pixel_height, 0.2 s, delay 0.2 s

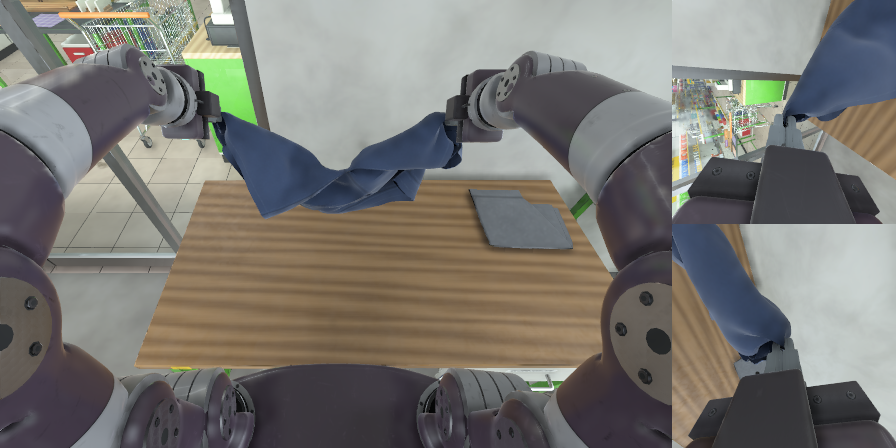R 212 303 482, -1 63 78, 0 -78 63, 4. L -219 295 481, 1 62 78, 0 78 -62, 5. Base. Head 0 52. Camera 1047, 0 78 62, 100 0 0

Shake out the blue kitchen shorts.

R456115745500500500499 L208112753500500500499 B500500500
